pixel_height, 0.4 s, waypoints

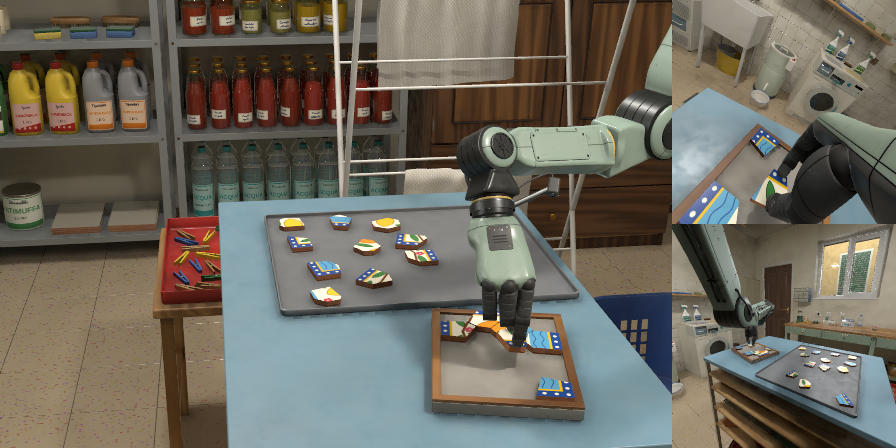R 264 679 1210, 10 100 1, -2 1 -100, 15, tips 19 31 149, 21 76 151, 8 54 76, -14 52 67. Base. Camera 758, 0 39 92, 100 -1 0

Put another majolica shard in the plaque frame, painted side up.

R523359069499504501485t502520495i503481494m500500500r500500500
